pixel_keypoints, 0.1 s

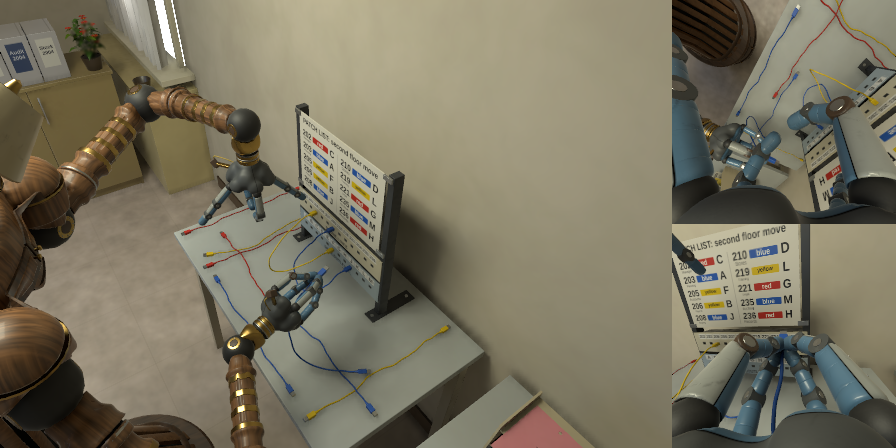R -59 158 1313, 68 -60 43, 56 80 23, 2, tips 0 -11 177, 11 0 178, 1 11 178, -11 0 178. L -233 -31 1333, -2 76 65, -41 -60 69, 20, tips 0 20 162, 146 0 157, 0 -20 162, -146 0 157. Base. Camera 2049, 2 -76 -65

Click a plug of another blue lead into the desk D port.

R442602537472562538475568536t500513492i480500487m500479486r521500486 L414431500t500500499i500500500m500501500r500500500 B500500500
